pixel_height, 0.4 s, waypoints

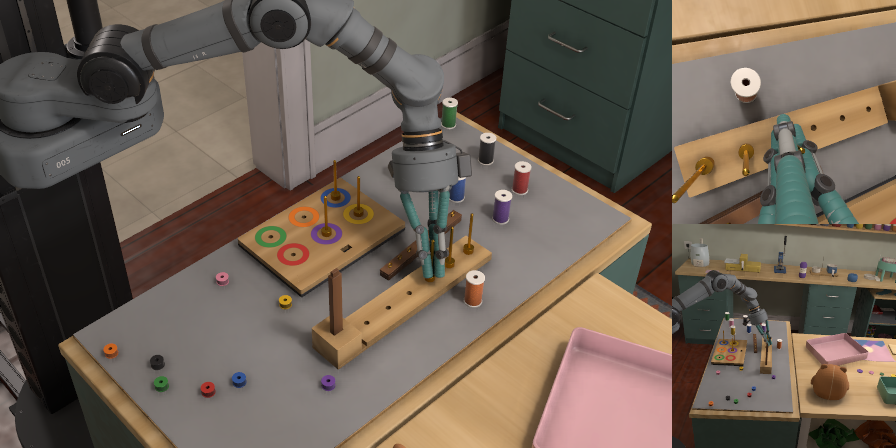R 137 1080 1081, 10 87 -49, -33 -43 -84, 8. Camera 1136, -1 67 74, 100 2 0

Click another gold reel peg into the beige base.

R430250095500500500492
